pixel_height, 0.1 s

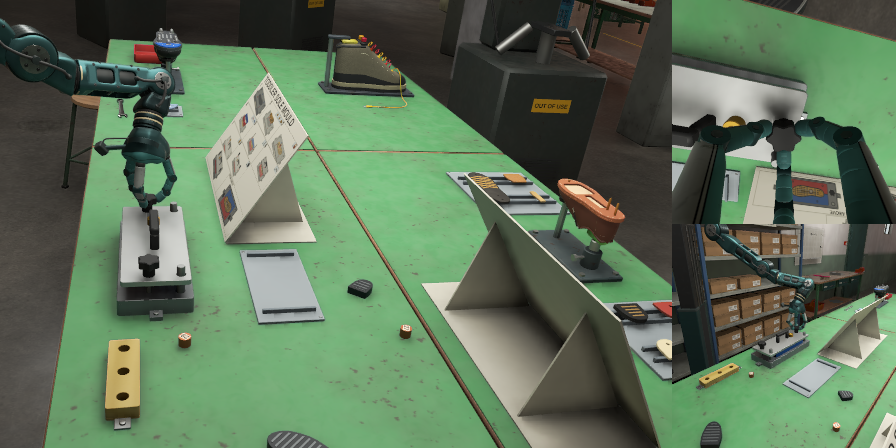R -341 644 1348, 1 100 0, 6 0 100, 31, tips 0 -24 151, 20 12 151, -20 12 151. Base. Camera 746, 5 44 90, 99 -11 0

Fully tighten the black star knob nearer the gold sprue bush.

R146196102500503500485t500517492i477487487m523487486 B500500500
